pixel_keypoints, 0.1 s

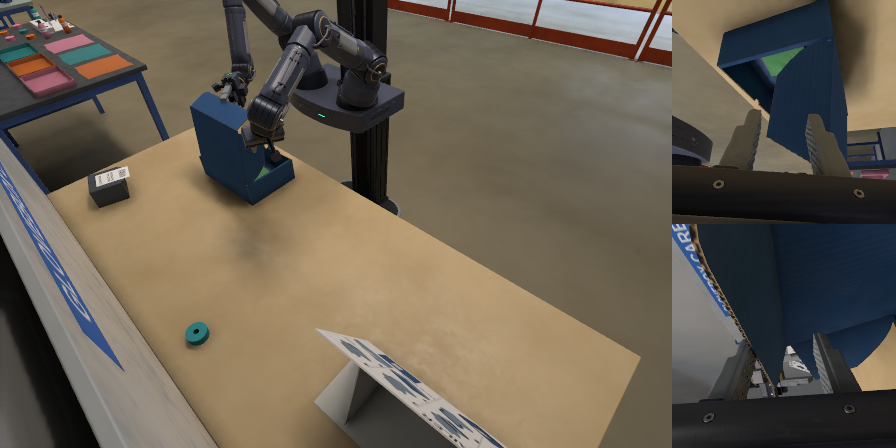R -366 -397 1273, -8 76 -64, 14 65 75, 49. L -224 -233 1142, -22 17 96, -93 28 -26, 38. Base. Camera 1675, -6 -71 -70

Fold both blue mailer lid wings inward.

R399290494388310501395332497 L427359500416387500435380500 B500500500
